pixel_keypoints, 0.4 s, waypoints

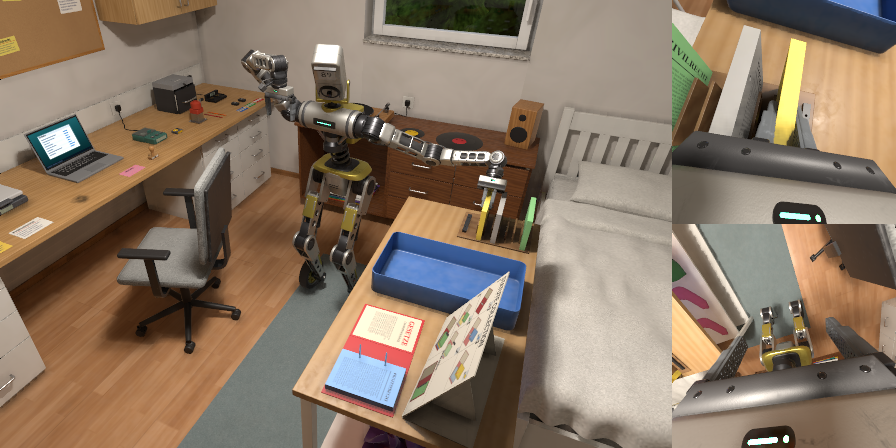R -230 -454 1947, -1 83 56, -86 -29 42, 110. L 627 -75 1951, -28 95 -14, -92 -23 32, 20. Base. Camera 1138, 1 -83 -56

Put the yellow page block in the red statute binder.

L658415484648454483653455486
